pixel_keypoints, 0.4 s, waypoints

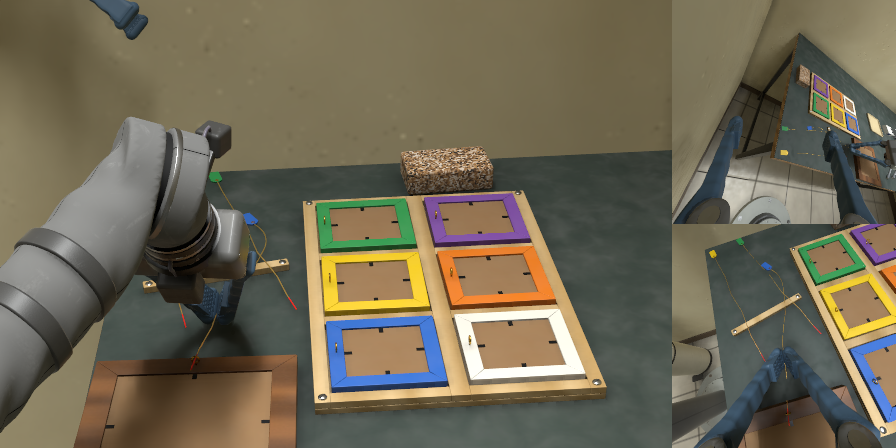R -111 76 1048, 9 43 90, 99 4 -12, 0. L -246 -244 1337, 78 62 12, 9 8 -99, 124. Camera 1413, -3 -87 -49

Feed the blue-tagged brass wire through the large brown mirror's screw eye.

R347561482362637484387639483 L214118500
